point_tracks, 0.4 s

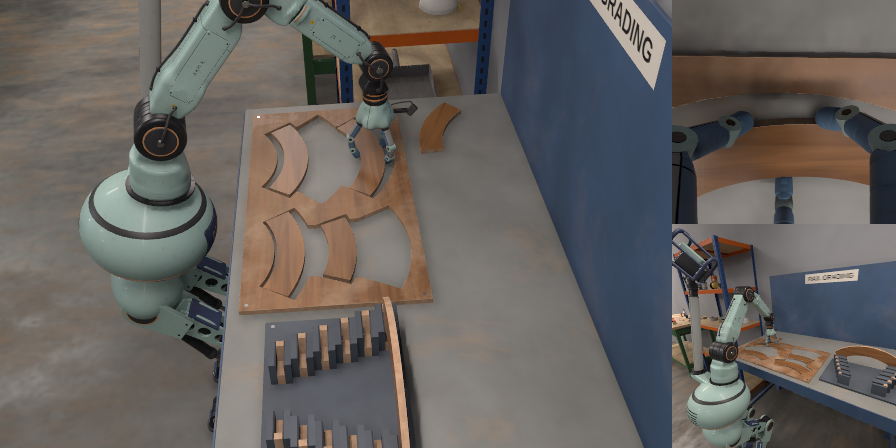R 102 -183 1910, 5 76 64, -45 59 -67, 68, tips 0 -38 146, 37 18 146, -41 24 146. Base. Camera 1115, -5 -76 -65
0: (374.4, 109.4, 1.832)
1: (382.5, 141.2, 1.939)
2: (367.9, 159.8, 1.880)
3: (0.000, -0.038, 0.146)
4: (0.037, 0.018, 0.146)
5: (-0.041, 0.024, 0.146)
base: (0.000, 0.000, 0.000)

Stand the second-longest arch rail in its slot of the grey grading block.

0: (375.9, 109.0, 1.831)
1: (382.2, 142.5, 1.933)
2: (371.0, 157.6, 1.885)
3: (0.000, -0.028, 0.144)
4: (0.022, 0.019, 0.144)
5: (-0.023, 0.011, 0.142)
